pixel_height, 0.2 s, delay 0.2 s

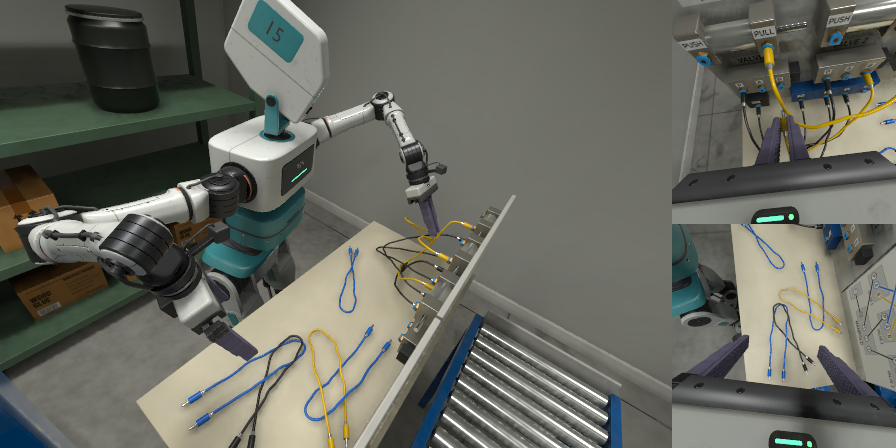R -123 513 351, 33 91 24, 59 0 -81, 128. L 401 564 794, 45 82 -35, -61 0 -79, 13. Base. Camera 764, 8 59 80, 99 -14 0

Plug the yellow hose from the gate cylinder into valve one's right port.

R232322251 L444243171500501499487 B500500500
